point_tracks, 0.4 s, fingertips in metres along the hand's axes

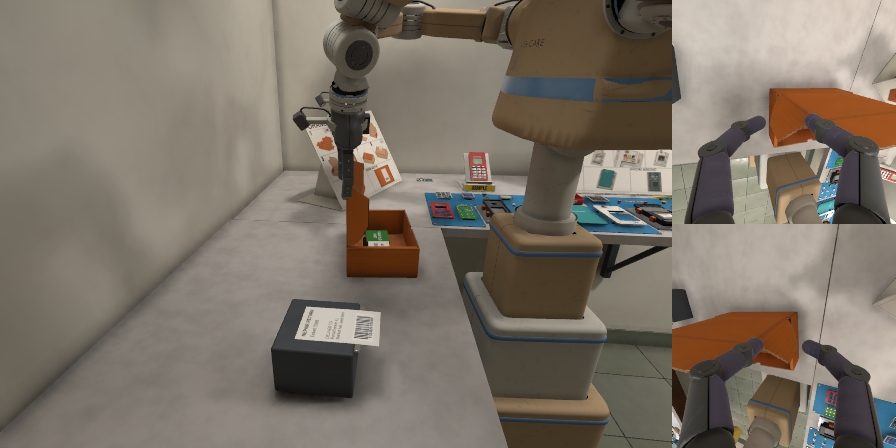R 28 -193 974, -5 100 5, 15 -4 99, 43, tips 0 -31 146, 0 28 146. L 15 -75 691, -2 74 67, -7 -67 74, 43, tips 0 31 146, 0 -28 146. Base. Camera 412, -1 -93 -38
0: (347.9, 101.7, 0.968)
1: (344.1, 146.7, 0.943)
2: (347.1, 150.4, 1.005)
3 thumb: (0.000, -0.031, 0.146)
4 index: (0.000, 0.028, 0.146)
10: (346.1, 121.8, 0.611)
11: (341.8, 172.4, 0.714)
12: (344.8, 192.5, 0.668)
13 thumb: (0.000, 0.031, 0.146)
14 index: (0.000, -0.028, 0.146)
base: (0.000, 0.000, 0.000)

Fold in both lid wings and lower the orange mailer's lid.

0: (342.1, 111.6, 0.952)
1: (339.6, 157.5, 0.923)
2: (344.6, 160.9, 0.992)
3 thumb: (0.000, -0.034, 0.146)
4 index: (0.000, 0.034, 0.146)
10: (338.0, 132.5, 0.645)
11: (337.1, 178.4, 0.751)
12: (341.9, 200.1, 0.698)
13 thumb: (0.000, 0.034, 0.146)
14 index: (0.000, -0.032, 0.146)
